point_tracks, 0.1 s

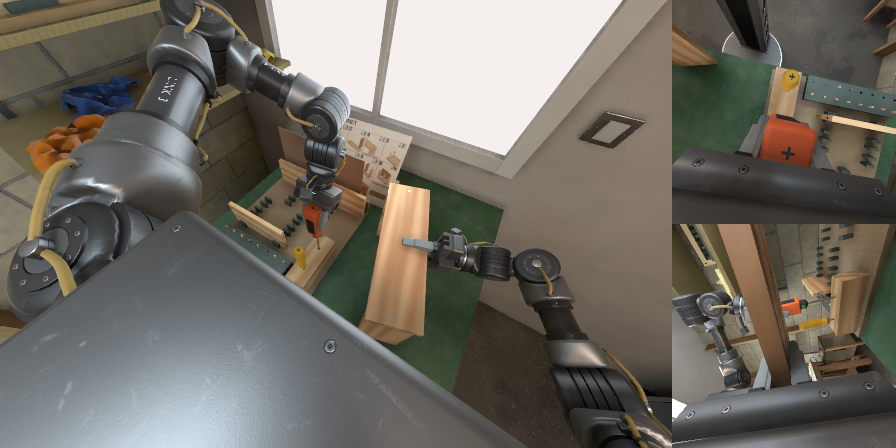R 179 53 576, -97 -21 15, 0 57 82, 15. L -62 -5 622, -18 77 61, -84 -44 31, 42. Base. Head 34 55. Camera 762, 0 -57 -82
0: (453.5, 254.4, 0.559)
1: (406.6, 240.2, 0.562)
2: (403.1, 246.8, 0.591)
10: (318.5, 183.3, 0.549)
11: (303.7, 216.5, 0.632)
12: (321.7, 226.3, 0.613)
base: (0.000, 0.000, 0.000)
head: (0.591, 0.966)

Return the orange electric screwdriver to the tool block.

0: (453.4, 254.5, 0.558)
1: (405.7, 241.8, 0.567)
2: (403.7, 245.5, 0.584)
10: (319.0, 185.5, 0.555)
11: (305.5, 218.7, 0.636)
12: (320.4, 227.0, 0.620)
